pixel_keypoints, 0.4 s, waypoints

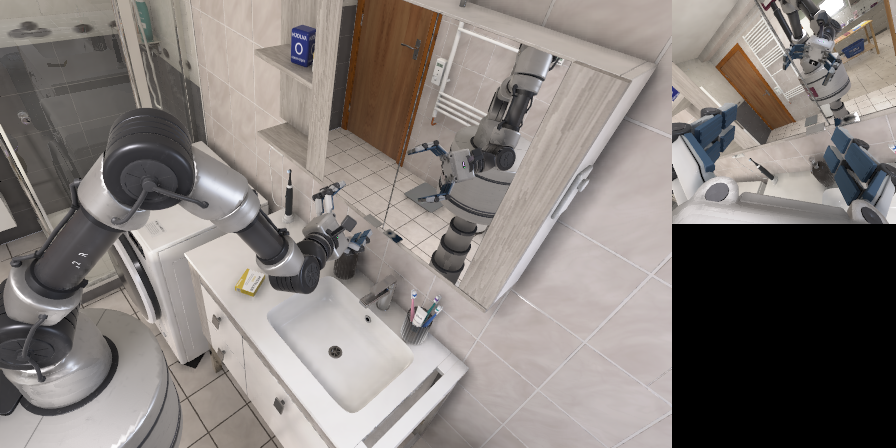R 34 -33 927, 43 -48 76, 48 84 26, 120. Camera 2008, 11 -73 -67

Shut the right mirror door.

done
